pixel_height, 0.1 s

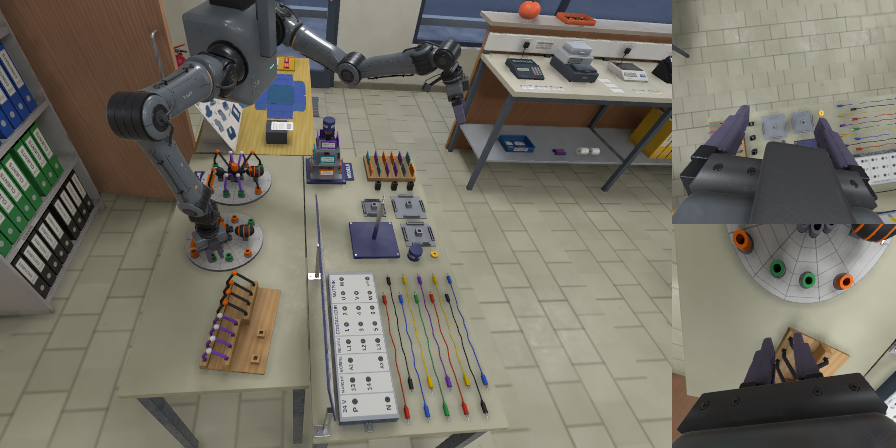R -324 986 744, 0 100 0, 83 0 55, 28. L 491 613 1147, 50 87 -6, -21 5 -98, 94. Base. Camera 1133, 6 73 68, 100 -8 0

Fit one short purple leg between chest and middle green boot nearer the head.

R212269150500479500500 B500500500
